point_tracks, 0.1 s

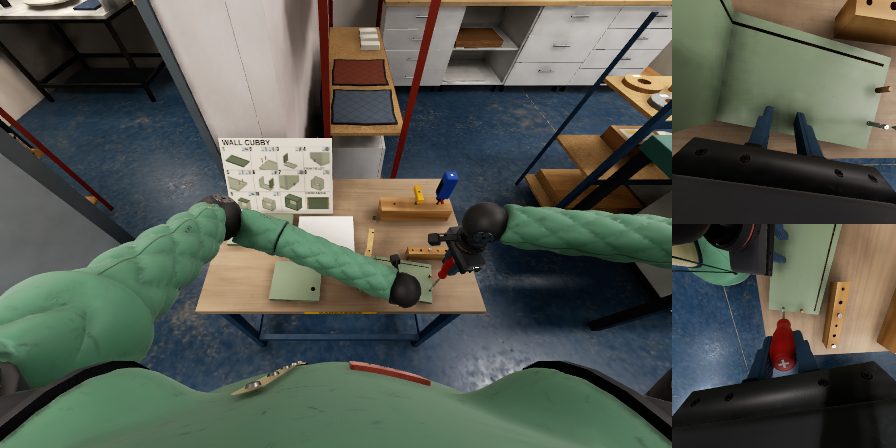R 318 117 720, 0 58 82, -16 -81 57, 27. L 187 214 861, 7 22 97, 98 14 -10, 30. Base. Head 0 54. Camera 858, 0 -58 -82
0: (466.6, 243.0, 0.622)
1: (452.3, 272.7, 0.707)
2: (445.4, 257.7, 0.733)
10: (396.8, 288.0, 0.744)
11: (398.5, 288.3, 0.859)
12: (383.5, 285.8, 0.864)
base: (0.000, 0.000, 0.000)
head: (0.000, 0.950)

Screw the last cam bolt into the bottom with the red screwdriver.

0: (466.2, 243.0, 0.622)
1: (451.3, 267.7, 0.716)
2: (445.5, 262.5, 0.725)
10: (395.7, 288.8, 0.755)
11: (397.7, 289.0, 0.869)
12: (382.8, 286.5, 0.874)
